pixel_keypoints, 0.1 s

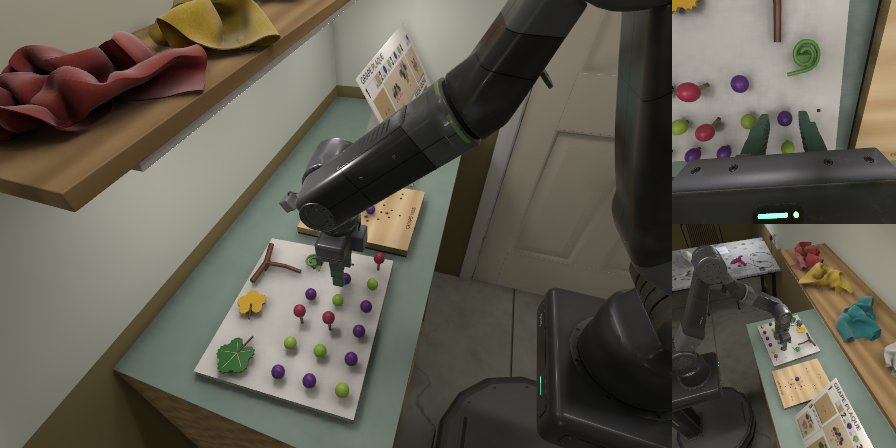R 11 86 670, 6 72 69, 30 -67 68, 36. Base. Camera 583, -6 -72 -69

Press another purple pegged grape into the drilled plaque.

R503505514 B500500500
